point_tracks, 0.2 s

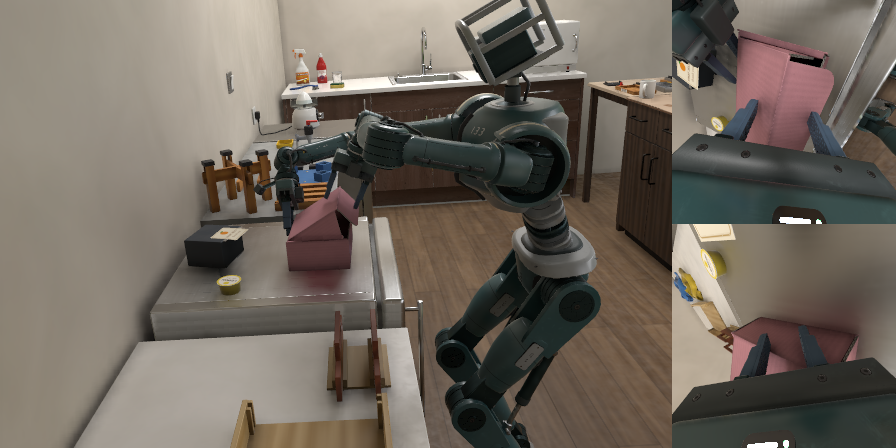R -128 11 1579, 7 93 -37, 7 37 93, 41. L 16 -66 1528, -33 88 34, 94 32 8, 70. Base. Camera 671, -7 -93 -35
0: (286.1, 186.9, 1.624)
1: (286.0, 222.8, 1.551)
2: (289.3, 230.9, 1.607)
10: (356.8, 155.9, 1.487)
11: (357.2, 203.5, 1.532)
12: (324.8, 192.3, 1.525)
base: (0.000, 0.000, 0.000)

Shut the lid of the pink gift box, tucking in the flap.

0: (285.9, 187.0, 1.624)
1: (285.8, 222.9, 1.551)
2: (289.1, 231.0, 1.608)
10: (346.7, 159.2, 1.491)
11: (349.3, 206.6, 1.535)
12: (316.6, 196.7, 1.529)
